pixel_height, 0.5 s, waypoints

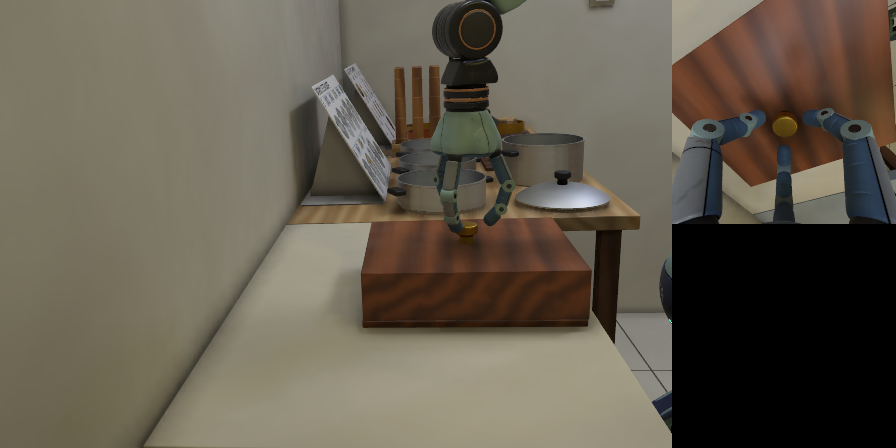R 168 253 903, -1 100 0, 46 0 -89, 49, tips 0 -32 146, 28 17 146, -28 16 146. Base. Camera 367, -2 27 96, 100 6 0

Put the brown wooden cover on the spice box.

R491156195500500500541t500479500i518510500m483510500 B500500500
